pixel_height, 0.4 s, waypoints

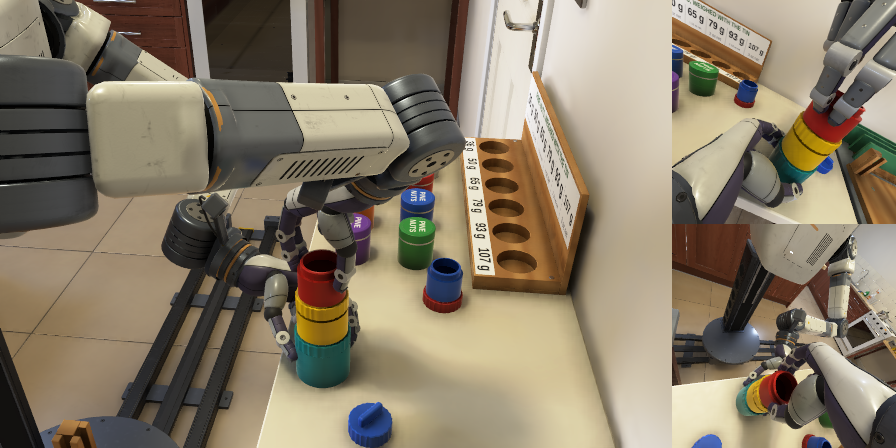R -19 427 575, 0 100 0, -72 0 70, 46, tips 15 16 124, 24 76 125, 6 78 125, -10 43 56, -22 41 51. L -21 545 586, 35 46 -82, -92 0 -39, 58, tips 16 -11 124, 24 -84 125, 6 -84 125, -11 -43 56, -22 -42 51. Base. Camera 582, 0 54 84, 100 0 0

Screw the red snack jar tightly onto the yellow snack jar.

R318268153501589500485t503521496i499491499m500489497r500500500l501499501 L319342036500500500485t502467493i497518497m500516497r500501500l500500500 B500500500
